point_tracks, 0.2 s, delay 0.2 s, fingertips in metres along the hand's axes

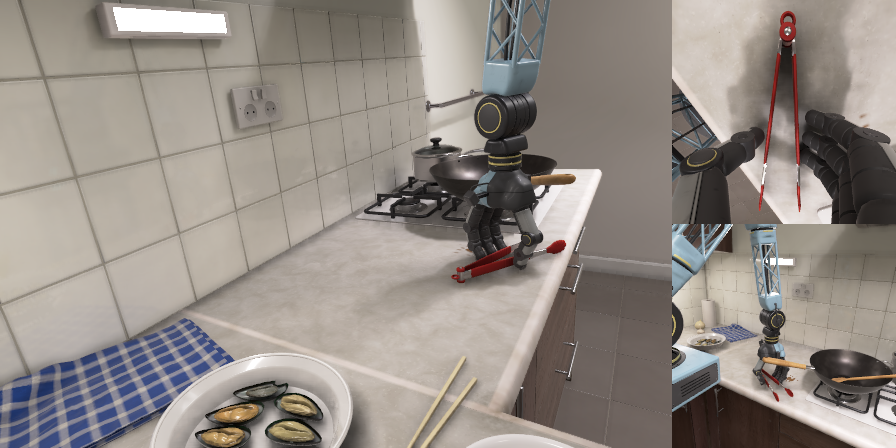R 348 58 873, 12 94 31, -44 -23 87, 51, tips 0 -39 176, 30 36 178, 0 35 178, -30 35 178. Camera 390, -12 -94 -31
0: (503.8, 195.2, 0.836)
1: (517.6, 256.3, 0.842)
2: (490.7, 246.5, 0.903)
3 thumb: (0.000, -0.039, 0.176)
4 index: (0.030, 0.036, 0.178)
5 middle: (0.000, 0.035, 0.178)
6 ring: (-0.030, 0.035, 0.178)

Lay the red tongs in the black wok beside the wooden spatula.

0: (503.8, 195.1, 0.836)
1: (514.9, 255.3, 0.848)
2: (493.1, 247.3, 0.898)
3 thumb: (0.000, -0.034, 0.176)
4 index: (0.030, 0.028, 0.178)
5 middle: (0.000, 0.026, 0.178)
6 ring: (-0.030, 0.033, 0.179)
